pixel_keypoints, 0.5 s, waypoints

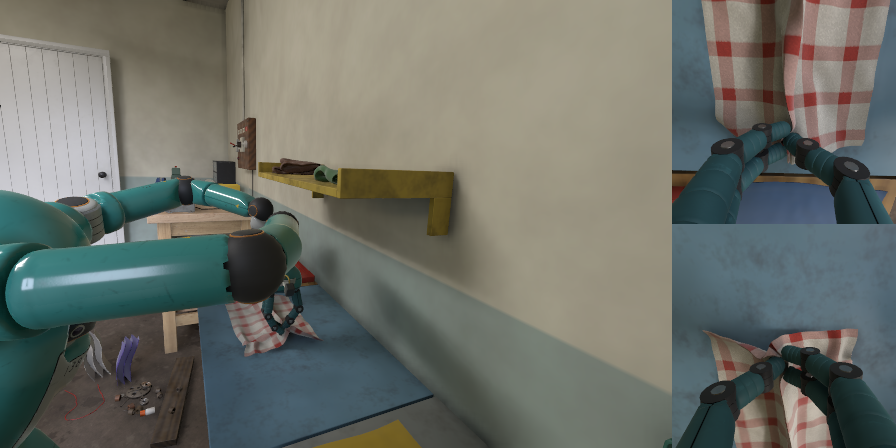R -126 237 761, -3 98 19, -91 5 -41, 0, tips 0 -8 146, 12 6 147, -12 5 147. L -227 189 988, -4 98 18, -92 4 -40, 0, tips 0 8 145, 12 -2 147, -12 -4 146. Base. Camera 427, 4 -98 -18

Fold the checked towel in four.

R432555472450622488442628490t500514493i500489495m500489495 L414516479419574490429569492t500486494i500511494m500509496
